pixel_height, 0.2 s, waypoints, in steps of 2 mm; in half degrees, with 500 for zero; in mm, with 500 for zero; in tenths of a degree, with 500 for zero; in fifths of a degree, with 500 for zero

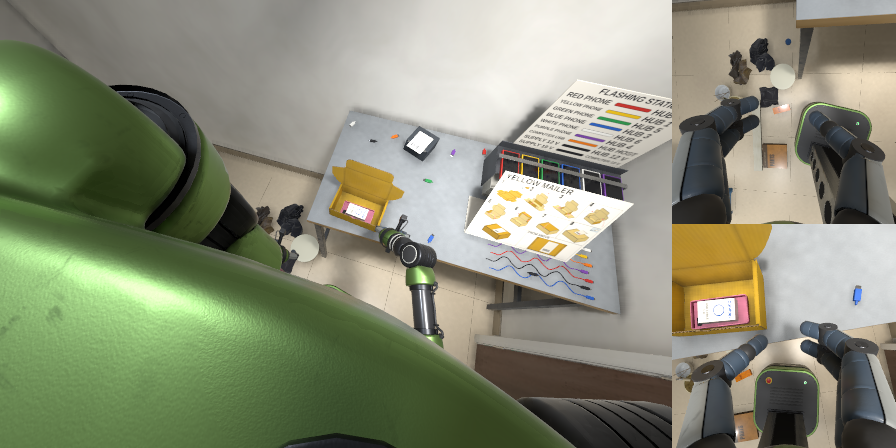R 205 835 294, 20 85 49, 92 0 -39, 35, tips 0 -27 145, 12 26 146, -12 26 146. L -195 871 243, 2 92 40, 92 14 -37, 55, tips 0 37 146, 12 -35 147, -12 -35 147. Base. Head 30 69. Camera 1815, 0 93 36, 100 0 0

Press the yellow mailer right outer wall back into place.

R386221473486499505501t500499500i500500500m500500500 L283247472500500500501t500500501i500500500m500500500 B500500500 E500500
